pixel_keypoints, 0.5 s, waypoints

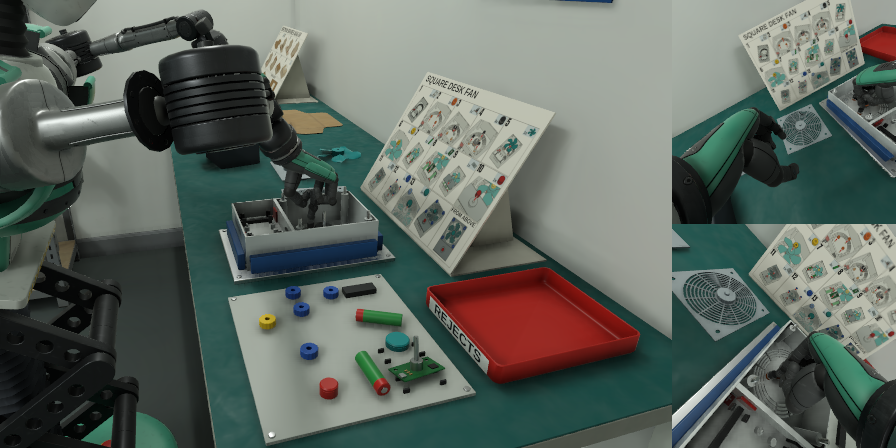R -46 -19 967, -3 91 41, 87 -18 46, 0, tips 21 44 80, 18 48 125, 6 43 74, -10 40 67, -22 39 60. L -175 -222 1108, 5 99 13, -98 7 -20, 28, tips 15 -17 124, 15 -76 125, 7 -44 74, -10 -40 66, -21 -39 60. Base. Camera 433, 2 -91 -42

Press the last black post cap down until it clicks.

R475394502470488503479486503t500500500i500500500m500500500r500500500l500500500 L413255500404344500429342501t500500500i500500500m500500499r500500500l500500500
